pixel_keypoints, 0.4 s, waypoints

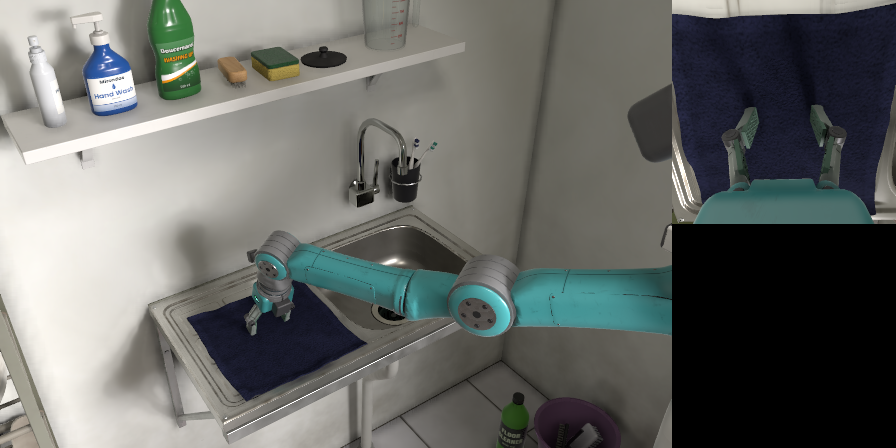R -145 208 1424, -16 64 75, 84 -31 44, 67. Camera 1790, -2 -84 -54

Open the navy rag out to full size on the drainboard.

R436577489414636491447616489
